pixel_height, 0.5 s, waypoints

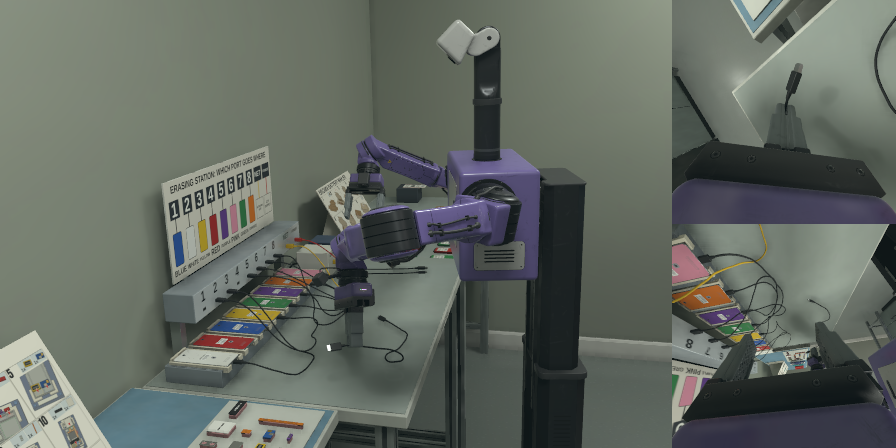R 57 450 1905, -17 82 -55, 96 0 -29, 84. L 11 597 1340, -1 90 -44, -44 39 81, 2. Base. Camera 691, -1 24 97, 100 5 0

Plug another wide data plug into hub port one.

R362214241 L340374032469531468498 B500500500
